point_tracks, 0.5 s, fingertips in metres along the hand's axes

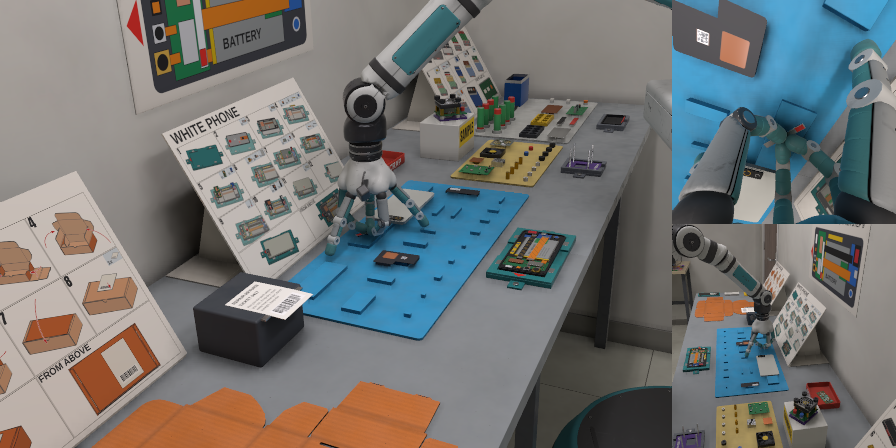R 62 16 1369, 5 92 40, -51 -32 80, 2, tips 0 -9 132, 102 -33 138, 6 7 133, -6 7 133, -103 -33 138. Base. Camera 576, -6 -92 -39
0: (365.5, 171.2, 1.322)
1: (371.2, 233.7, 1.360)
2: (364.7, 229.7, 1.378)
3 thumb: (0.000, -0.009, 0.132)
4 index: (0.102, -0.033, 0.138)
5 middle: (0.006, 0.007, 0.133)
6 ring: (-0.006, 0.007, 0.133)
7 little: (-0.103, -0.033, 0.138)
base: (0.000, 0.000, 0.000)

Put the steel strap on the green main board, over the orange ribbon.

0: (374.5, 150.8, 1.297)
1: (380.5, 214.7, 1.337)
2: (373.3, 211.8, 1.352)
3 thumb: (0.000, -0.008, 0.131)
5 middle: (0.004, 0.006, 0.131)
6 ring: (-0.004, 0.006, 0.131)
7 little: (-0.102, -0.033, 0.138)
